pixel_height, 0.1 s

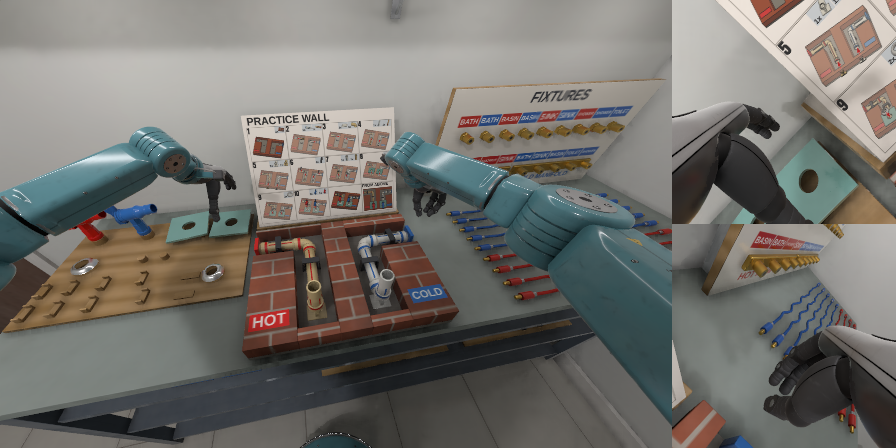R 251 410 491, 3 100 -1, 96 -2 28, 11, tips 16 34 124, 24 60 125, 7 60 125. L -304 375 490, 1 100 1, 6 1 -100, 96, tips 15 22 118, 21 -115 119, 4 -116 120. Base. Head 0 43. Camera 507, 0 68 73, 100 0 0

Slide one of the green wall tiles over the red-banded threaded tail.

R423211098500500500501t500500500i500500500m500499500 L226209087501491500500t500500499i500500500m500500500
